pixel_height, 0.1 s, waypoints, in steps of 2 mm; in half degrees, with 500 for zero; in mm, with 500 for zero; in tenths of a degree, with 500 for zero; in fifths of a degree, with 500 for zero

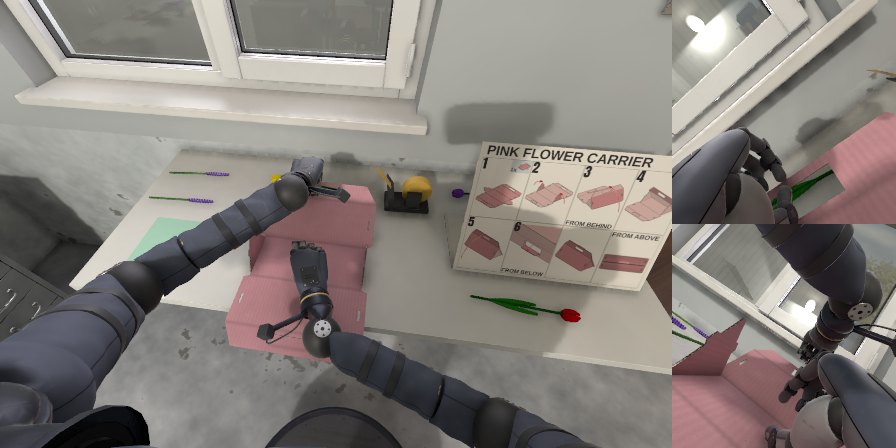R -90 573 383, -18 64 75, -14 -77 62, 15, tips 15 26 125, 15 68 125, 6 44 74, -10 40 66, -22 39 60. L -48 519 577, 7 91 42, -14 42 -89, 0, tips 18 -37 106, 18 -58 107, 6 -44 63, -10 -42 56, -22 -41 52. Base. Head 8 50. Camera 1363, 0 77 64, 100 0 0

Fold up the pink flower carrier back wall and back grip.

R299256391499499498520t499480501i500500500m500500500r500500500l500500500 L318188410476500504501t500503500i500497501m500501501r501501500l500500500 B500500500 E498499
